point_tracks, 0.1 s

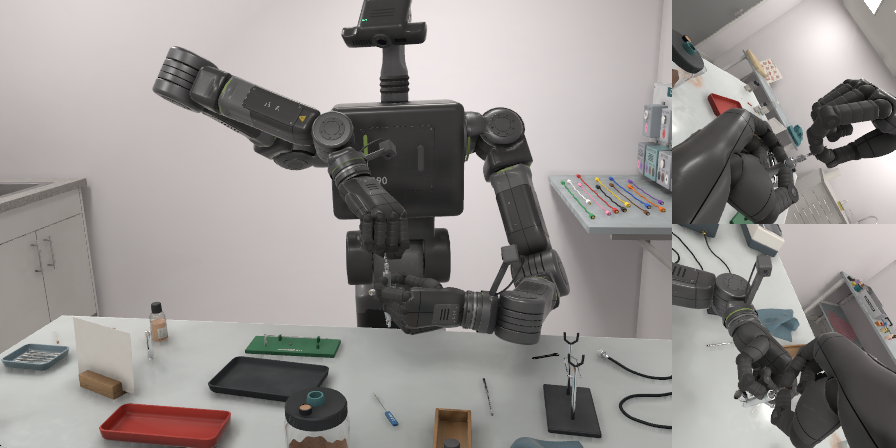R 80 60 979, 5 98 19, 58 12 -80, 0, tips 17 37 105, 19 54 108, 6 44 69, -10 40 61, -21 40 55. L 74 89 994, -70 -31 64, 71 -20 68, 0, tips 18 -35 106, 19 -55 108, 7 -45 63, -10 -43 56, -22 -42 51. Base. Camera 502, -4 -97 -24
0: (382.1, 185.7, 0.957)
1: (380.9, 259.2, 0.987)
2: (389.0, 261.4, 0.971)
3: (0.017, 0.037, 0.105)
4: (0.019, 0.054, 0.108)
5: (0.006, 0.044, 0.069)
6: (-0.010, 0.040, 0.061)
7: (-0.021, 0.040, 0.055)
10: (440.5, 308.0, 0.916)
11: (384.5, 276.6, 1.000)
12: (376.4, 279.8, 0.987)
13: (0.018, -0.035, 0.106)
14: (0.019, -0.055, 0.108)
15: (0.007, -0.045, 0.063)
16: (-0.010, -0.043, 0.056)
17: (-0.022, -0.042, 0.051)
base: (0.000, 0.000, 0.000)

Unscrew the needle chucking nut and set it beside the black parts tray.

0: (382.1, 185.9, 0.955)
1: (380.5, 259.8, 0.985)
2: (391.0, 261.1, 0.973)
3: (0.018, 0.042, 0.103)
4: (0.020, 0.049, 0.105)
5: (0.006, 0.044, 0.067)
6: (-0.010, 0.040, 0.059)
7: (-0.020, 0.039, 0.055)
10: (440.6, 307.9, 0.916)
11: (384.6, 276.5, 1.000)
12: (376.5, 279.7, 0.987)
13: (0.020, -0.055, 0.095)
14: (0.024, -0.034, 0.089)
16: (-0.010, -0.042, 0.057)
